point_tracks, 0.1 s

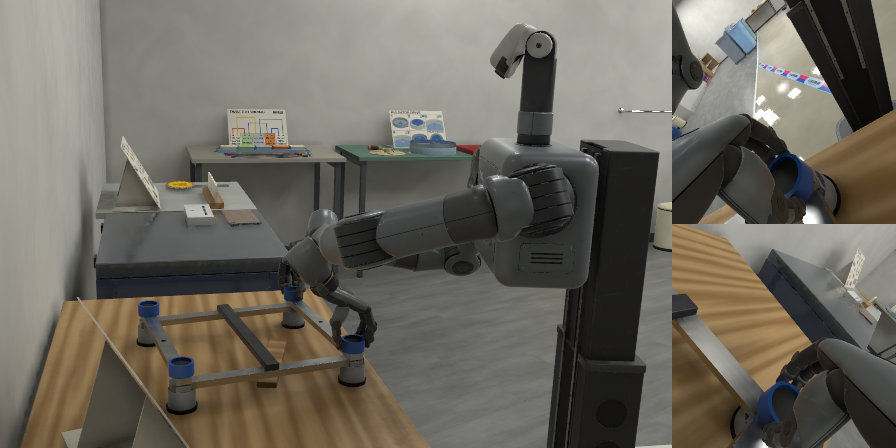R -114 178 2009, -3 98 22, -61 -19 77, 43, tips 17 16 124, 26 75 125, 6 77 124, -15 70 121. L 36 260 1674, -2 97 23, -93 7 -37, 42, tips 18 -18 123, 26 -78 125, 6 -76 124, -15 -71 121. Base. Camera 712, 3 -98 -22
0: (292.8, 246.1, 1.982)
1: (298.8, 293.0, 1.984)
2: (285.2, 286.8, 2.033)
3: (0.017, 0.016, 0.124)
4: (0.026, 0.075, 0.125)
5: (0.006, 0.077, 0.124)
6: (-0.015, 0.070, 0.121)
10: (352.5, 288.7, 1.646)
11: (338.2, 342.2, 1.663)
12: (364.1, 338.6, 1.686)
13: (0.018, -0.018, 0.123)
14: (0.026, -0.078, 0.125)
15: (0.006, -0.076, 0.124)
16: (-0.015, -0.071, 0.121)
base: (0.000, 0.000, 0.000)

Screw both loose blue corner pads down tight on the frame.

0: (293.0, 246.1, 1.982)
1: (297.6, 292.2, 1.991)
2: (286.6, 287.6, 2.027)
3: (0.025, 0.050, 0.114)
4: (0.024, 0.057, 0.121)
5: (0.006, 0.066, 0.122)
10: (352.9, 288.6, 1.646)
11: (341.5, 341.7, 1.664)
12: (360.9, 338.8, 1.683)
13: (0.016, -0.049, 0.114)
14: (0.025, -0.058, 0.121)
15: (0.006, -0.067, 0.122)
